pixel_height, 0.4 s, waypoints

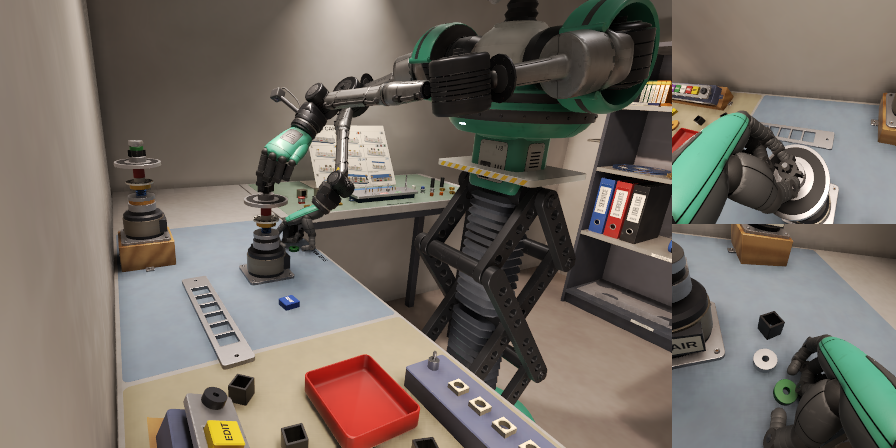R -95 411 1004, -7 94 -34, -98 1 22, 26, tips 16 19 106, 16 75 108, 7 43 72, -10 41 62, -22 40 56. L -142 198 860, -31 94 13, 38 0 93, 9, tips 15 -30 124, 16 -64 125, 6 -44 72, -10 -40 64, -21 -39 57. Base. Camera 408, 2 31 95, 100 -5 0

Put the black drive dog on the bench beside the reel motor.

R294238031500499500501t500500500i500500500m500501502r500500504l501500502 L271166251500500500491t502486496i502512496m500500495r500500495l500499496 B500500500
